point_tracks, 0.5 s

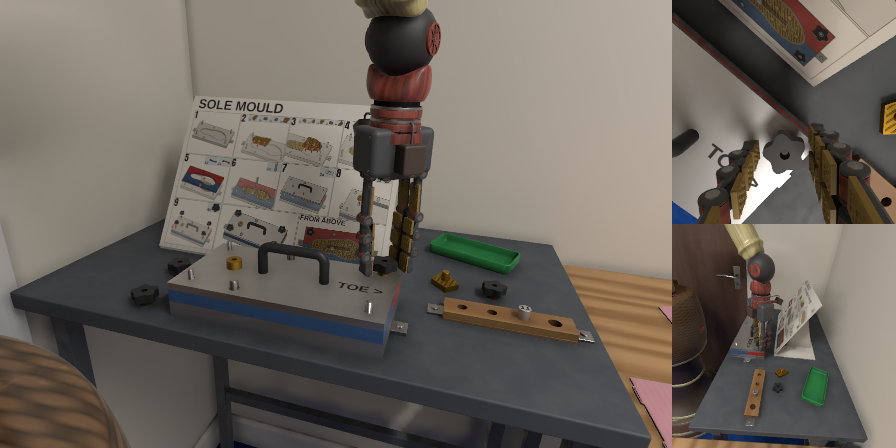R 67 46 571, -3 93 35, 89 -13 44, 44. Camera 320, 3 -94 -35
0: (390.1, 171.8, 0.528)
1: (363.4, 260.1, 0.557)
2: (402.0, 252.3, 0.585)

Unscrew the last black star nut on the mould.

0: (389.9, 171.3, 0.528)
1: (367.8, 253.7, 0.575)
2: (398.7, 257.6, 0.566)
